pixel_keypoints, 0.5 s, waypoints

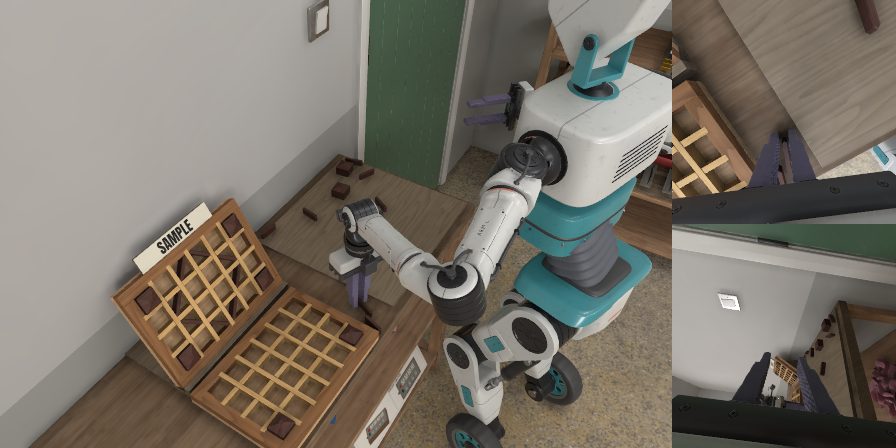R 370 -305 1610, -97 17 -18, 0 73 69, 45. L 51 172 1361, 0 73 68, 83 -38 41, 16. Base. Camera 1070, 0 -73 -68

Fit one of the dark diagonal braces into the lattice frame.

R672325500 L525560493531606494516619492
